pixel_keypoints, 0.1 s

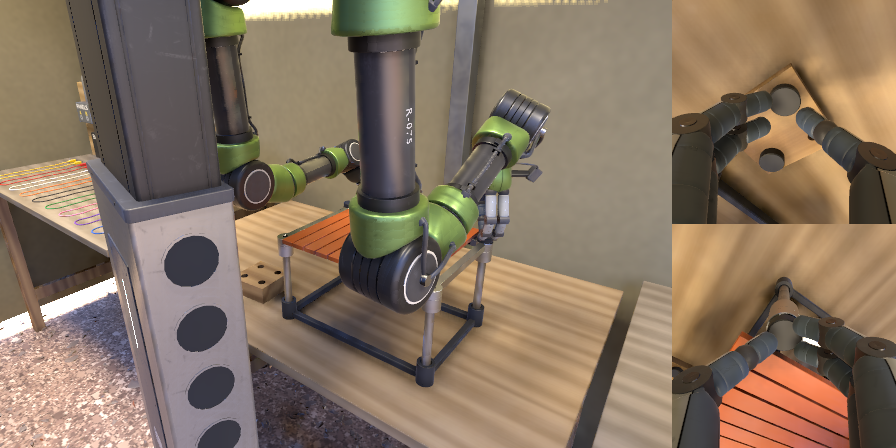R 291 12 861, 1 92 38, 3 38 -92, 12, tips 0 -14 144, 12 15 146, -12 15 146. L 100 25 1246, 1 92 38, 98 -9 18, 19, tips 0 18 146, 12 -17 146, -12 -18 146. Base. Camera 557, -1 -92 -38

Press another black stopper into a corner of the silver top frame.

R654427505645513499649519511t500510496i500491496m500490496 L535454501542514502527516501t500500500i500499501m500500500 B500500500
